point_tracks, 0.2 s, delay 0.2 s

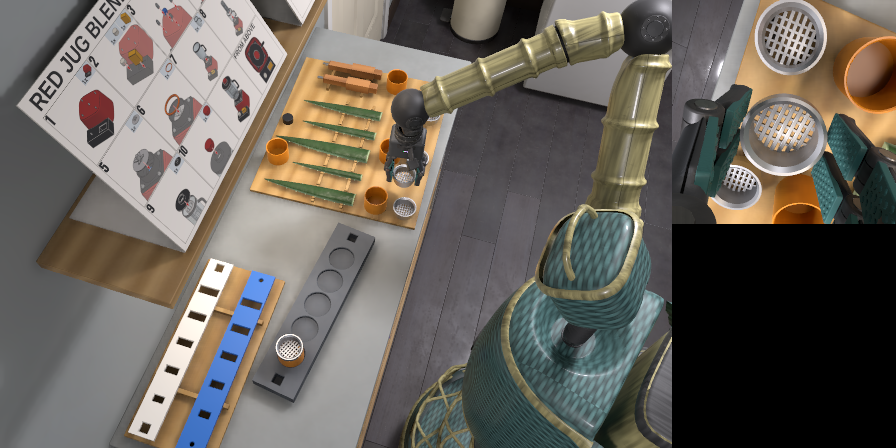R 170 -129 1557, 3 52 85, -98 -15 13, 56. Base. Camera 2223, 0 -52 -86
0: (406.6, 140.4, 1.455)
1: (418.9, 173.2, 1.552)
2: (388.3, 168.9, 1.562)
base: (0.000, 0.000, 0.000)

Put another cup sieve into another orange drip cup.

0: (381.6, 152.6, 1.436)
1: (393.7, 187.5, 1.530)
2: (366.4, 178.5, 1.547)
base: (0.000, 0.000, -0.001)
